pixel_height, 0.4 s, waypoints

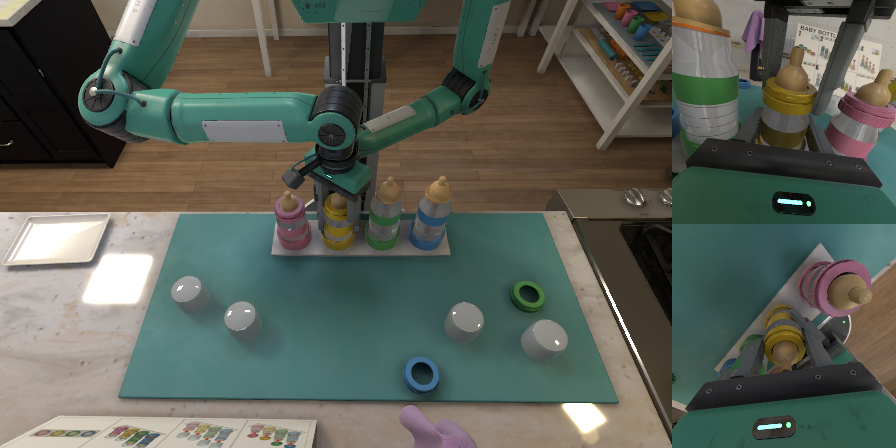R -8 554 455, -1 100 0, -79 -1 62, 58. L -7 600 450, -4 3 -100, -100 -2 4, 59. Base. Camera 668, -2 80 60, 100 2 0

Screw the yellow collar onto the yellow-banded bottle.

R338207112499565500494 L337222068500498498491 B500500500
